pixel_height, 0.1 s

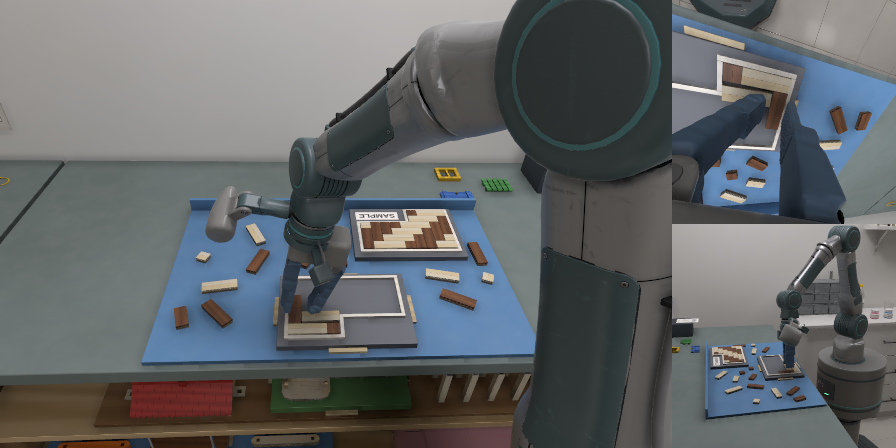R -49 536 491, -19 98 0, -98 -19 -2, 24. Base. Camera 597, 2 61 79, 100 -4 0

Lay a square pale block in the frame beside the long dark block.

R269284061500508504500 B500500500
